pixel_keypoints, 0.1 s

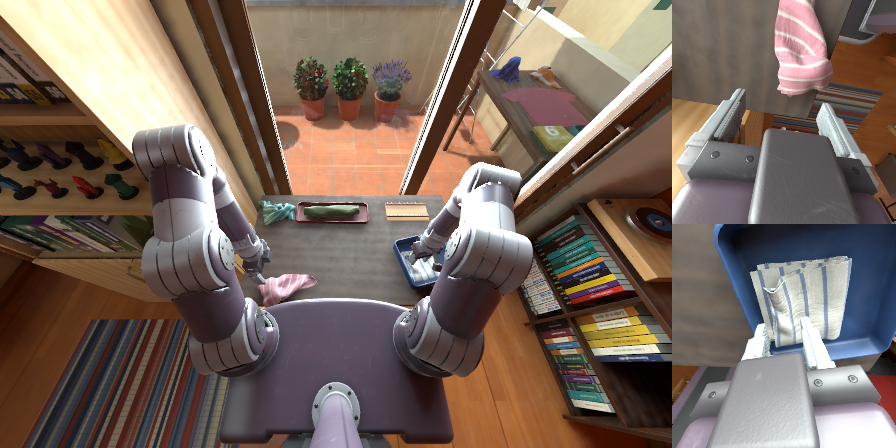R 324 140 885, 0 54 84, 97 -20 13, 42. L -250 150 777, 0 53 85, 0 85 -53, 94. Base. Head 0 57. Camera 895, 0 -54 -84

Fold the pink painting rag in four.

R593528463574553467589548468 L417541500424587500430541500 B500500500 E499500
